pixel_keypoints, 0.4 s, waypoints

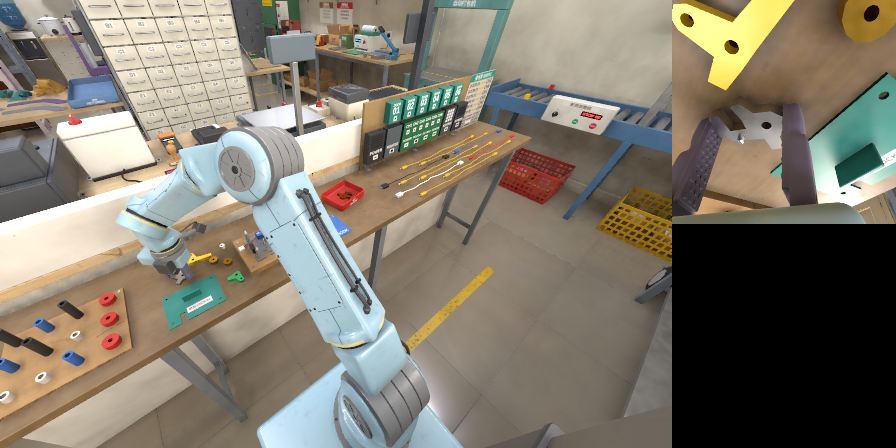R -384 130 642, 0 74 68, 99 8 -9, 45. Base. Camera 541, 0 -74 -67

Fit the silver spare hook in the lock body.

R329525498340572497361574499 B500500500
